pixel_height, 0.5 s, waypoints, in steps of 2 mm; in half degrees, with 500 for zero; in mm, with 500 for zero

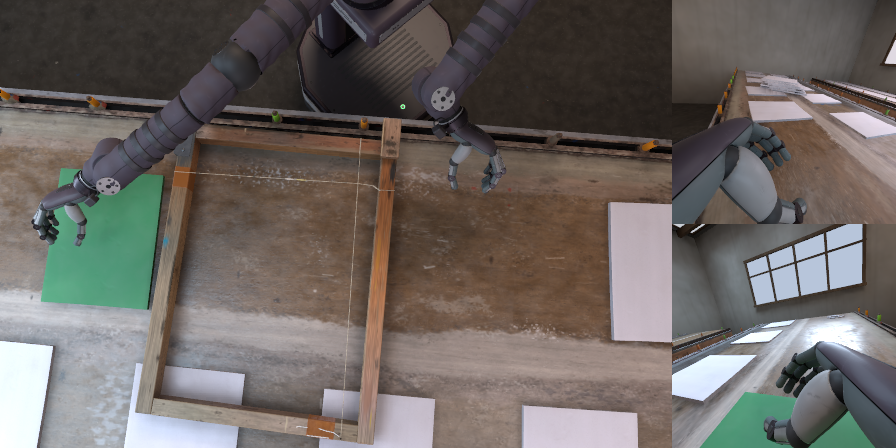R -658 1178 132, -21 62 -75, -97 -22 9, 40, tips 15 15 140, 21 69 140, 4 70 141, -13 70 136, -28 73 121. L 292 1136 251, 1 70 -71, -99 10 10, 52, tips 15 -8 140, 21 -75 140, 4 -75 140, -13 -76 136, -28 -79 121. Camera 2051, -1 99 14, 100 1 0

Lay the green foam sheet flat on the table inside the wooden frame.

R042209428506514503499t500500500i500500500m500499499r500500500l500500500 L500176463500500500501t501501500i500500500m500499500r500500500l500501500
